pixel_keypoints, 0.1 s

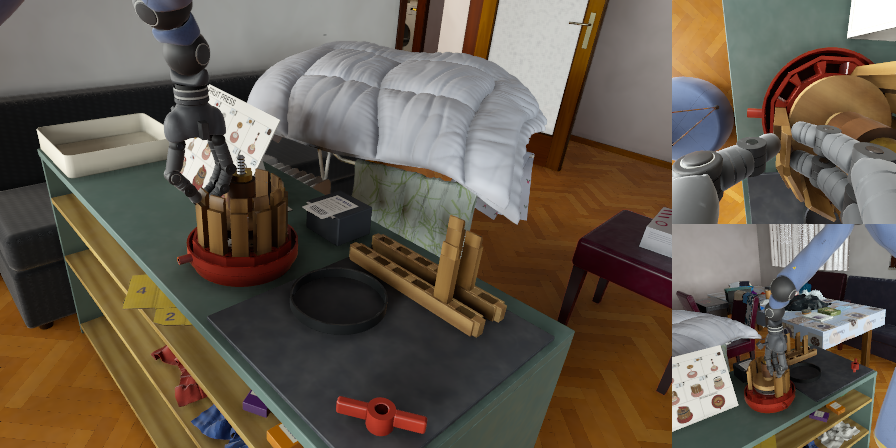R -261 -63 982, -3 87 49, 81 -26 52, 9, tips 0 -15 176, 15 16 178, -15 16 178. Base. Camera 600, 6 -88 -47

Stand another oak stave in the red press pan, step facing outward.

R360363500358454498375447502t500494500i500504500m500503500 B500500500
